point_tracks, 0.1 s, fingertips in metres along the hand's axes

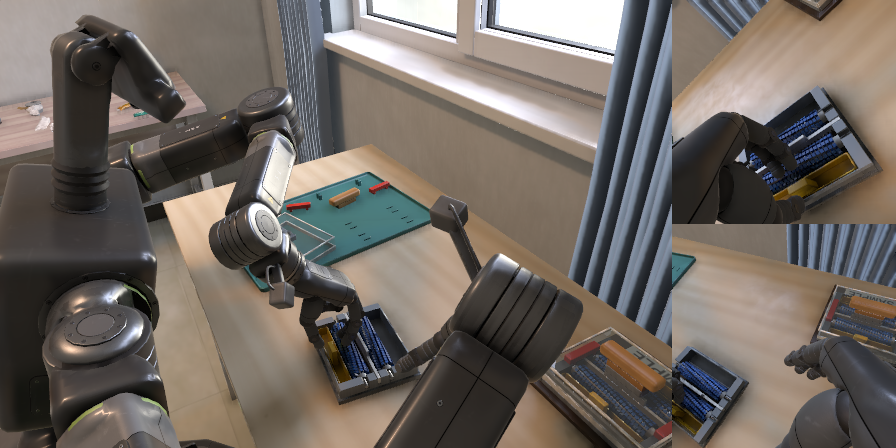R 123 142 576, -44 51 74, 83 -10 56, 96, tips 15 -12 123, 21 106 124, 4 106 125, -13 107 122, -28 104 102. L -7 170 769, 2 86 51, -94 19 -28, 24, tips 15 -28 125, 24 -66 125, 7 -67 125, -10 -42 59, -22 -40 53. Base. Camera 600, -9 -84 -53
0: (520.1, 308.6, 0.487)
1: (405.8, 362.8, 0.544)
2: (479.4, 338.3, 0.608)
3 thumb: (0.015, -0.012, 0.123)
4 index: (0.021, 0.106, 0.124)
5 middle: (0.004, 0.106, 0.125)
6 ring: (-0.013, 0.107, 0.122)
7 little: (-0.028, 0.104, 0.102)
10: (328.4, 271.6, 0.707)
11: (316.7, 340.3, 0.763)
12: (344.3, 333.0, 0.775)
13 thumb: (0.015, -0.028, 0.125)
14 index: (0.024, -0.066, 0.125)
15 middle: (0.007, -0.067, 0.125)
16 ring: (-0.010, -0.042, 0.059)
17 little: (-0.022, -0.040, 0.053)
base: (0.000, 0.000, 0.000)

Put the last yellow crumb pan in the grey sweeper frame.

0: (520.2, 308.8, 0.487)
1: (405.9, 363.0, 0.544)
2: (479.5, 338.5, 0.608)
10: (324.7, 254.0, 0.701)
11: (312.0, 325.6, 0.755)
12: (342.0, 316.7, 0.770)
13 thumb: (0.015, -0.025, 0.125)
14 index: (0.024, -0.068, 0.125)
16 ring: (-0.010, -0.040, 0.064)
17 little: (-0.021, -0.040, 0.057)
